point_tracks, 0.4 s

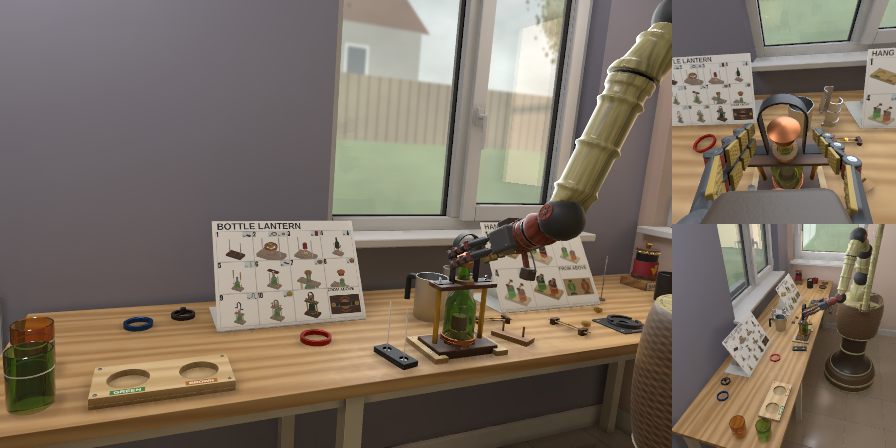R 326 83 1138, -37 33 87, 92 1 40, 90. Base. Camera 486, 6 -99 -16
0: (504.3, 242.9, 1.034)
1: (451.4, 258.1, 1.116)
2: (488.2, 257.1, 1.160)
base: (0.000, 0.000, 0.000)

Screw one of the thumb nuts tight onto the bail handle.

0: (512.5, 208.1, 1.029)
1: (465.4, 226.2, 1.118)
2: (488.7, 226.8, 1.146)
